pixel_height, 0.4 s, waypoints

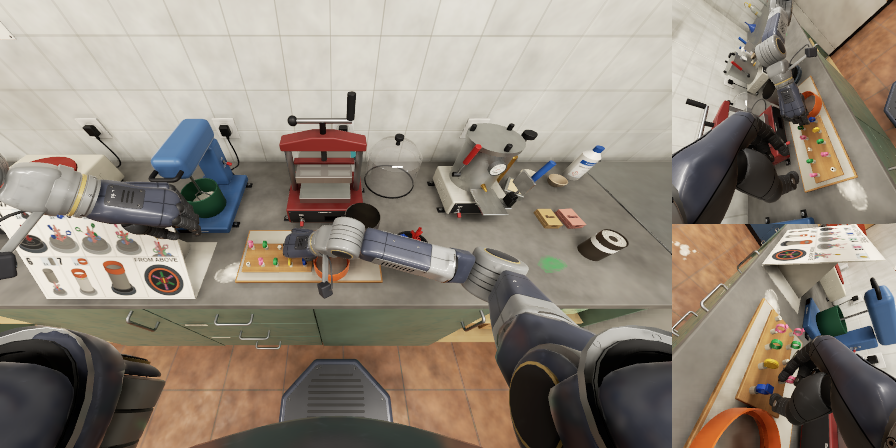R -95 562 314, 0 94 34, -99 -5 13, 9, tips 15 30 124, 16 63 125, 6 44 75, -10 40 66, -22 39 60. L -289 351 243, -5 97 24, -98 0 -20, 12, tips 15 -28 124, 15 -66 125, 7 -43 74, -10 -40 66, -21 -39 59. Base. Head 0 53. Camera 641, 0 80 61, 100 0 0

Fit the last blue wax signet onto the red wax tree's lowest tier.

R303259053501500500496t500502500i500499500m500500499r500501500l501501500 L183233290500500500501t500500500i500500500m500500499r500500500l500500499 E500500
